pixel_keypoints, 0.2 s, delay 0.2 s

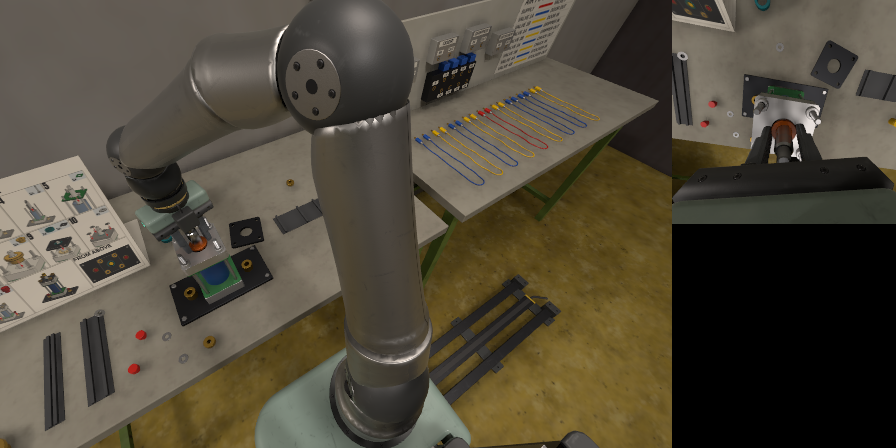R -288 34 604, 0 63 78, 68 -57 46, 34. Base. Camera 678, 0 -63 -78

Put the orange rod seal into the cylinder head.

R336466506351535510371515502 B500500500
